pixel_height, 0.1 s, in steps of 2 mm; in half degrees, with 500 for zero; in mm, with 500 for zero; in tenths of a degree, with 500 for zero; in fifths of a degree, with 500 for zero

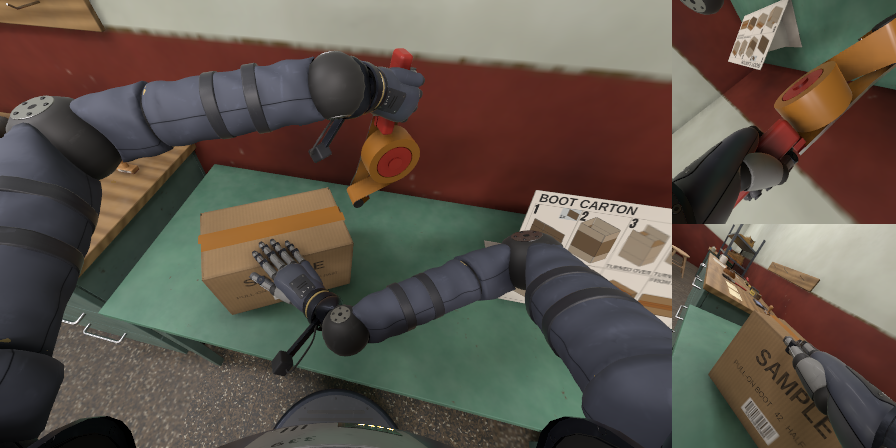R -112 553 252, -28 90 33, -59 -43 68, 29, tips 56 104 74, 27 143 97, 4 153 102, -18 145 98, -40 123 85. L 97 242 506, 5 17 98, -91 -40 11, 0, tips 39 -68 104, 21 -42 80, 6 -30 81, -7 -26 75, -18 -28 73. Base. Head 0 52. Camera 1462, 0 79 62, 100 0 0

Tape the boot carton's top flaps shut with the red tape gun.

R285290450496499497485t499500500i501495505m501489510r500497504l500500500 L389111588496500508500t499494495i500501497r499500498l503500496 B500500500 E500499
